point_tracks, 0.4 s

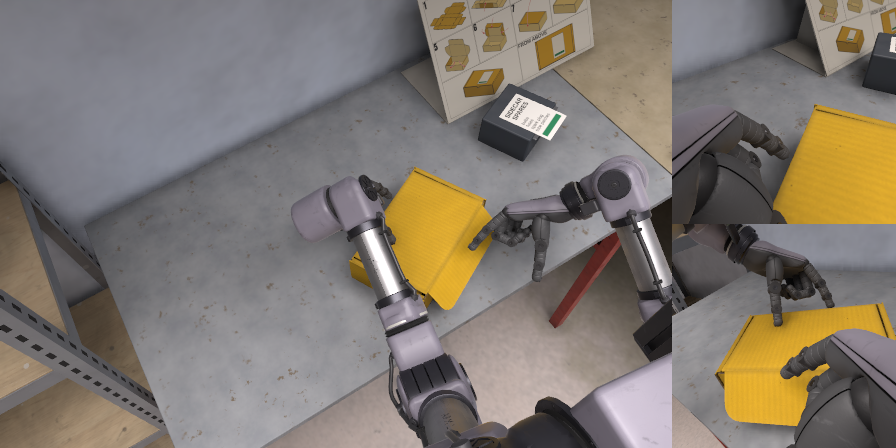R 293 60 998, -32 89 31, -78 -44 45, 71, tips 15 -12 123, 26 105 124, 5 43 75, -11 40 66, -27 38 59. L 95 -13 1094, 60 46 65, 9 78 -62, 59, tips 15 2 126, 25 -100 126, 5 -44 74, -11 -40 66, -27 -38 59. Base. Camera 1028, -8 -50 -86
0: (534.5, 194.5, 0.960)
1: (529.0, 270.2, 0.977)
2: (481.0, 245.5, 1.019)
3: (0.015, -0.012, 0.123)
4: (0.026, 0.105, 0.124)
5: (0.005, 0.043, 0.075)
6: (-0.011, 0.040, 0.066)
7: (-0.027, 0.038, 0.059)
10: (347.6, 184.5, 1.016)
11: (388.0, 232.7, 1.069)
12: (382.2, 200.5, 1.119)
13: (0.015, 0.002, 0.126)
14: (0.025, -0.100, 0.126)
15: (0.005, -0.044, 0.074)
16: (-0.011, -0.040, 0.066)
17: (-0.027, -0.038, 0.059)
base: (0.000, 0.000, 0.000)

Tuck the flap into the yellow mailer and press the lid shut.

0: (535.4, 196.5, 0.960)
1: (530.0, 272.3, 0.976)
2: (481.9, 247.5, 1.018)
5: (0.005, 0.044, 0.074)
10: (350.3, 194.4, 1.022)
11: (390.0, 242.4, 1.076)
12: (383.9, 207.1, 1.127)
13: (0.001, 0.008, 0.122)
14: (0.025, -0.101, 0.126)
16: (-0.012, -0.040, 0.066)
17: (-0.027, -0.038, 0.058)
